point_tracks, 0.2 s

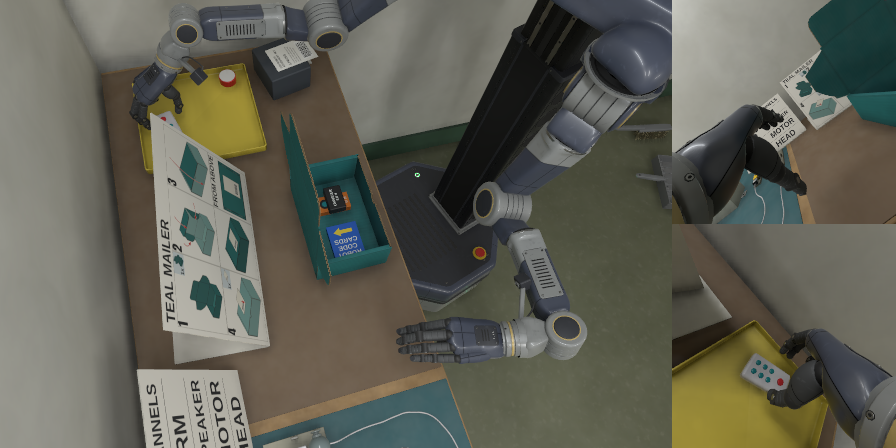R -407 -255 1187, -6 42 90, -84 47 -27, 61, tips 15 10 124, 24 85 125, 7 86 125, -10 41 66, -21 39 59. L 161 212 928, -69 32 65, 72 27 63, 96, tips 15 12 123, 21 -106 124, 4 -106 125, -13 -107 122, -28 -104 102. Base. Camera 1058, 6 -43 -90
0: (147.7, 80.0, 1.078)
1: (177.7, 107.7, 1.198)
2: (145.8, 121.9, 1.176)
3: (0.015, 0.010, 0.124)
4: (0.024, 0.085, 0.125)
5: (0.007, 0.086, 0.125)
6: (-0.010, 0.041, 0.066)
7: (-0.021, 0.039, 0.059)
10: (479.8, 325.7, 0.851)
11: (441.2, 341.9, 0.965)
12: (402.5, 333.7, 0.892)
13: (0.015, 0.012, 0.123)
14: (0.021, -0.106, 0.124)
15: (0.004, -0.106, 0.125)
16: (-0.013, -0.107, 0.122)
17: (-0.028, -0.104, 0.102)
base: (0.000, 0.000, 0.000)

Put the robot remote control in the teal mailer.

0: (151.0, 88.3, 1.102)
1: (178.7, 116.0, 1.219)
2: (149.8, 127.7, 1.200)
3: (0.015, 0.017, 0.124)
4: (0.024, 0.081, 0.125)
5: (0.007, 0.082, 0.125)
6: (-0.010, 0.041, 0.065)
7: (-0.022, 0.039, 0.058)
10: (479.6, 325.8, 0.851)
11: (441.0, 341.9, 0.965)
12: (402.4, 333.7, 0.892)
